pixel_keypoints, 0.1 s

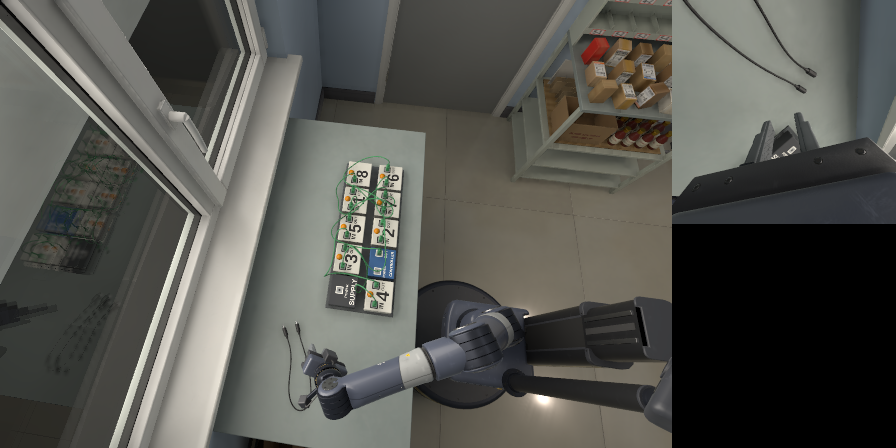R -52 371 974, -22 -11 97, -86 -44 -25, 32. Base. Camera 1935, -1 -38 -93

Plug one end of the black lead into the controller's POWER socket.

R483724519485686515469682516
